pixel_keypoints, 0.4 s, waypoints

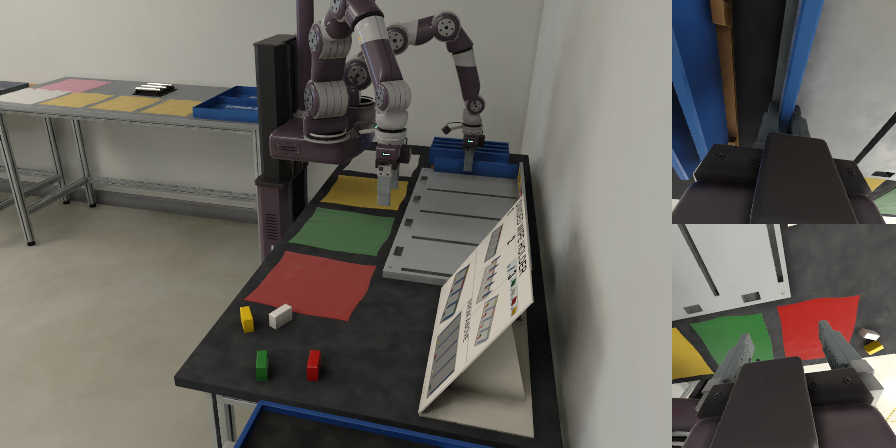R 122 -75 1313, -1 90 44, -27 42 -87, 94. L 465 -202 1978, 1 90 44, -26 42 -87, 18. Base. Camera 1567, 0 -90 -44

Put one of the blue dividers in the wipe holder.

R553377500555438500546465500 L634369503629420507629416499 B500500500
